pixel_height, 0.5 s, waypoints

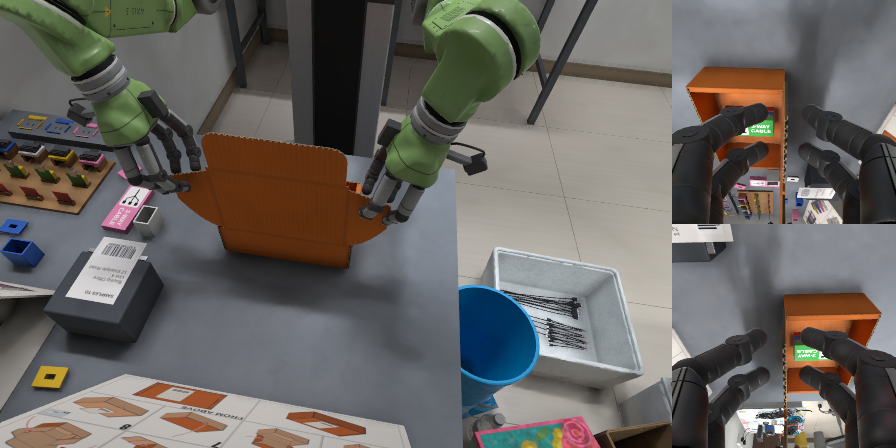R -223 440 432, 31 95 -4, 15 0 99, 26, tips 19 -21 147, 18 21 147, -18 21 147, -18 -21 146. L 77 439 386, -30 95 5, -15 0 -99, 26, tips 18 21 147, 18 -21 147, -18 -21 147, -18 21 147. Base. Camera 634, 3 79 62, 100 -3 0

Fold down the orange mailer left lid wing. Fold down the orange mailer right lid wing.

R185184174500500500499t500500500i500500500m500500500r500499500 L372209174500500500501t500500500i500500500m500499500r500500500 B500500500
